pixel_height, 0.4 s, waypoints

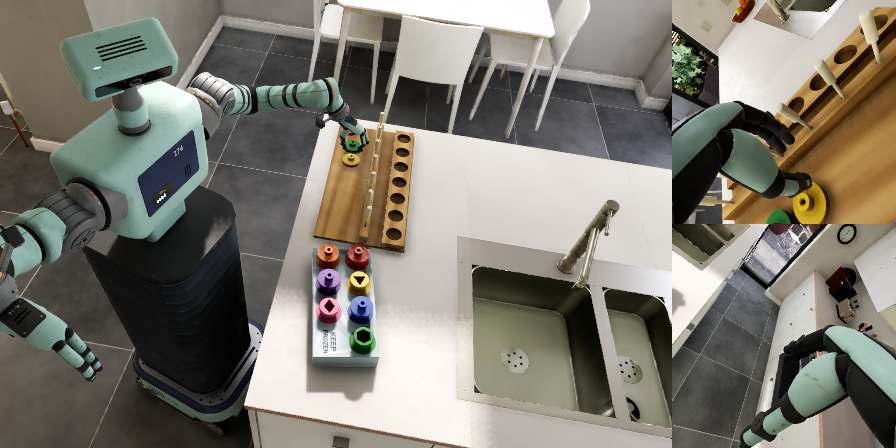R -318 657 290, 1 100 0, 89 0 -46, 81, tips 13 -10 103, 18 89 104, 3 90 105. L 129 1036 1156, 0 100 0, -99 0 15, 33, tips 13 -16 105, 20 -62 105, 6 -62 105. Base. Camera 1160, 6 77 63, 100 -8 0

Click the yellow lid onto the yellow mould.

R064351503 L353144084501489500501t500500500i500500500m500500500 B500500500
